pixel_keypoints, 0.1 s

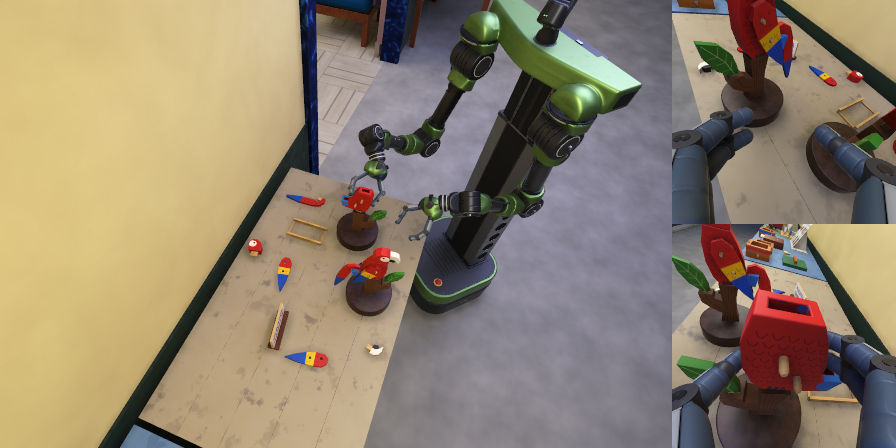R 99 -97 1459, -43 89 -15, -89 -45 -11, 72, tips 0 -45 145, 12 43 147, -12 45 146. L 251 17 1420, -75 64 14, -57 -74 35, 59, tips 0 39 145, 12 -38 147, -12 -38 147. Base. Camera 1366, 2 -58 -82

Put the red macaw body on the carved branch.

R539418501535466501517453502t500512499i500491499m500490499 L595473500563495499575516501t500500500i500500500m500500500 B500500500
